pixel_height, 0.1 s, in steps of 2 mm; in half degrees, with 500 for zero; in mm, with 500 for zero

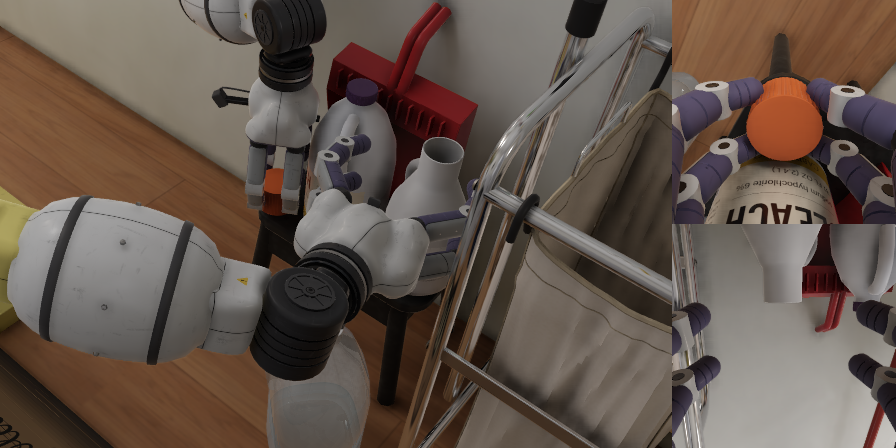R 168 713 788, 43 22 88, -90 0 44, 139, tips 30 -82 235, 29 82 235, -29 82 235, -29 -82 235. L -8 971 1047, 0 100 0, 11 0 99, 39, tips 29 33 234, 29 -32 233, -29 -30 234, -29 31 234. Camera 1308, 7 71 70, 100 -10 0

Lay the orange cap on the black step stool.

R409186298500500500501t500500500i500500500m500500500r500500500 L277189166500500500485t499483495i502528489m502527490r502473490
